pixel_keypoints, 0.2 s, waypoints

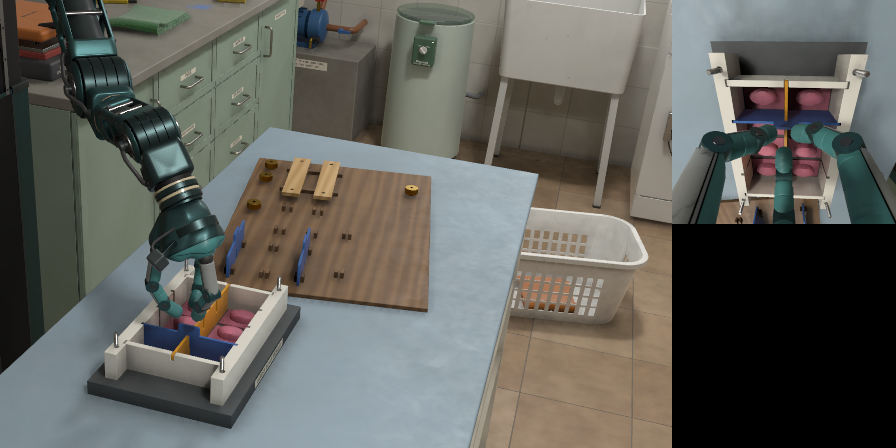R -203 114 1314, -4 89 45, -70 -34 62, 18, tips 0 -17 152, 15 9 152, -15 9 152. Base. Camera 800, 8 -90 -44

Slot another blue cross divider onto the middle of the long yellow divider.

R363483515376604516352590512t500497500i503502500m497502500 B500500500
